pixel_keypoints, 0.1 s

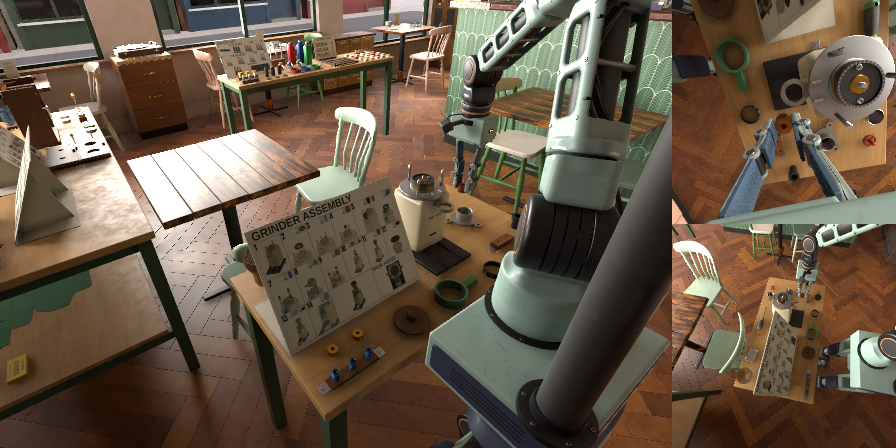R 339 -112 996, 4 83 56, -61 -42 67, 23. Base. Camera 734, -3 -82 -57

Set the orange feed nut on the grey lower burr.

R617355516616422520605417509 B500500500
